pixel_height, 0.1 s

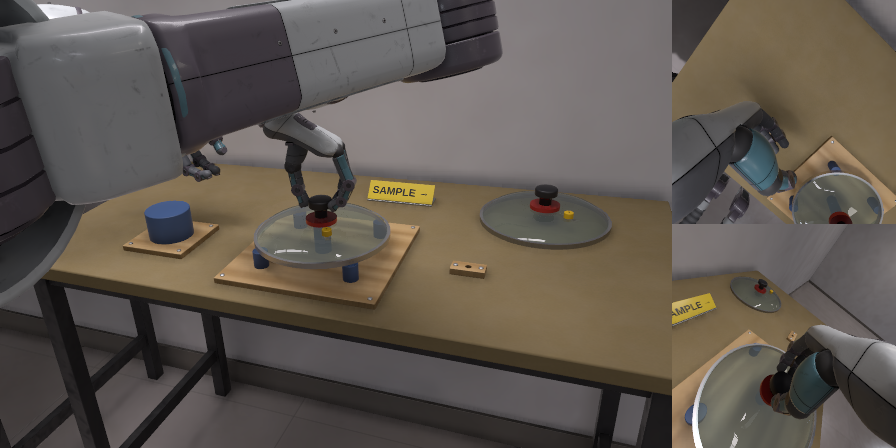R -50 406 984, 0 100 0, 97 0 -25, 38, tips 21 27 154, 34 86 154, 9 85 154. L -268 372 1140, 67 57 -47, 46 -82 -33, 43, tips 21 -27 153, 30 -89 155, 6 -90 154. Camera 525, -2 42 91, 100 5 0

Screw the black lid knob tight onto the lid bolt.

R320197119500487500500t500501500i500502500m500501500 L213158153500500500499t500499500m500499500
